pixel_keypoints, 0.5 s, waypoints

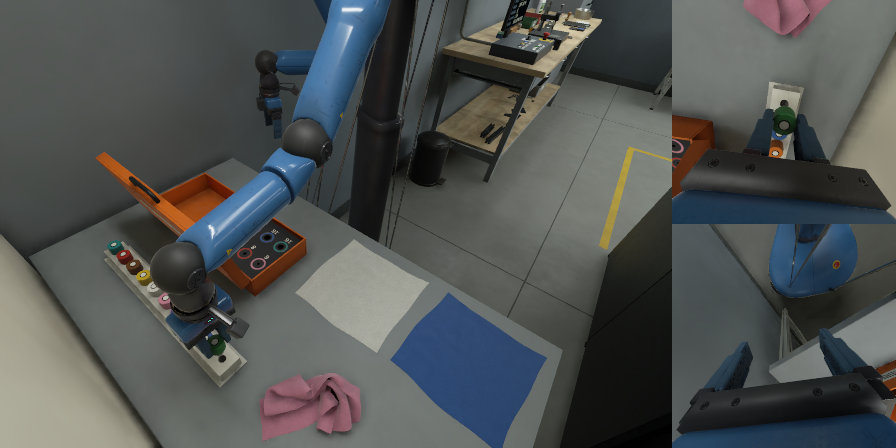R -228 -349 1183, -4 72 69, 43 63 -64, 94. L -231 225 619, -3 73 69, -64 51 -57, 31. Base. Camera 701, 4 -73 -69

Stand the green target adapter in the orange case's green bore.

R434307500 L438528611440591612447582582 B500500500
